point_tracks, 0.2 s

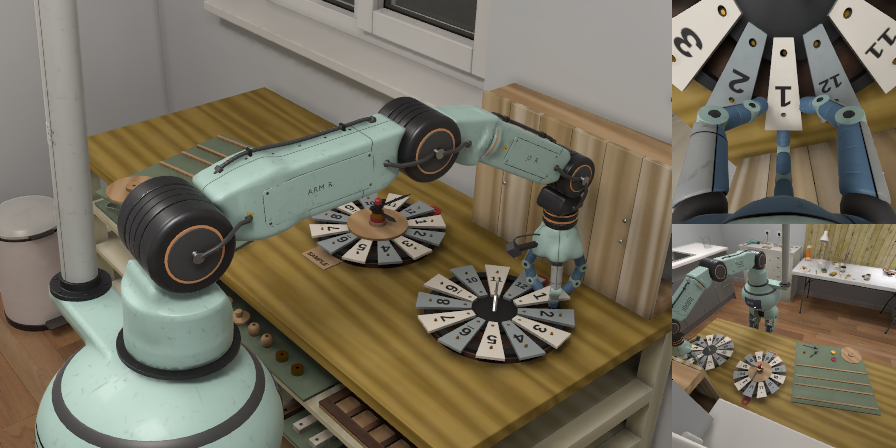R 397 123 1628, 5 85 52, 19 -52 83, 39, tips 0 -28 146, 24 13 146, -24 13 146. Base. Camera 974, 0 -86 -51
0: (557.4, 234.9, 1.565)
1: (552.3, 299.9, 1.603)
2: (551.7, 280.9, 1.652)
3: (0.000, -0.028, 0.146)
4: (0.024, 0.013, 0.146)
5: (-0.024, 0.013, 0.146)
base: (0.000, 0.000, 0.000)

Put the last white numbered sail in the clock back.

0: (557.4, 234.9, 1.565)
1: (552.3, 300.1, 1.602)
2: (551.7, 280.6, 1.653)
3: (0.000, -0.030, 0.146)
4: (0.026, 0.014, 0.146)
5: (-0.026, 0.014, 0.146)
